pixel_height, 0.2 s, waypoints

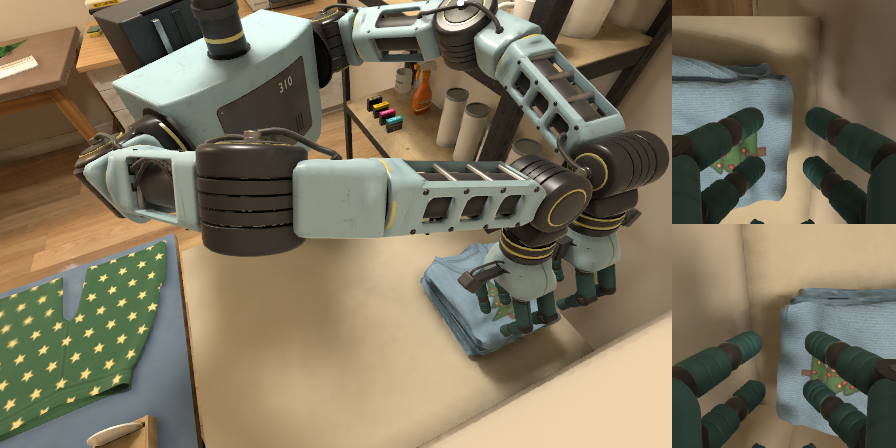R 227 482 193, 9 97 -22, -36 24 90, 26, tips 19 -21 131, 19 21 131, -19 21 131, -19 -21 131. L 324 482 231, 9 97 -22, 35 -24 -90, 25, tips 19 21 131, 19 -21 131, -19 -21 131, -19 21 131. Base. Camera 643, -6 78 62, 100 7 0

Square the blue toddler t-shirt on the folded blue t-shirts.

R485299171500500500554t500469500i500530500m500530500r500470500 L553269163511499501549t500525500i500475500m500475500r500524500 B500500500
